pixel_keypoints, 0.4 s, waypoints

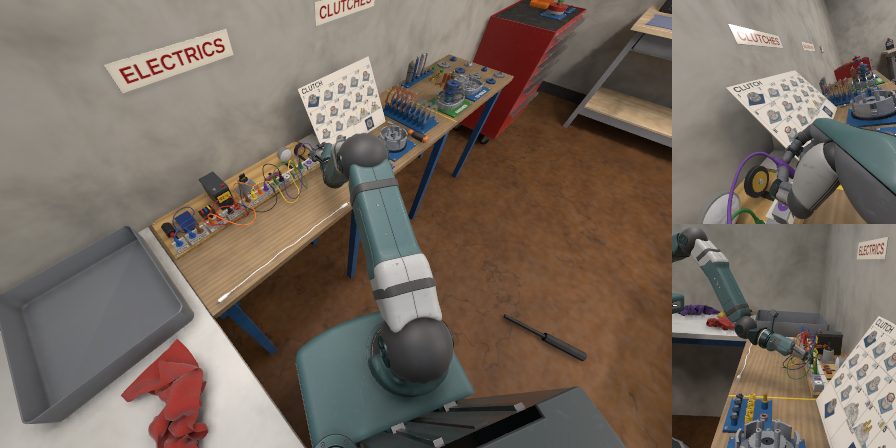R -94 -289 1035, -72 -21 66, 58 -71 41, 0, tips 17 37 105, 19 56 108, 6 45 62. Base. Camera 1629, 0 -59 -81

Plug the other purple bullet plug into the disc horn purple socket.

R491393536468391528471388528t503518490i503483489m500500500 B500500500
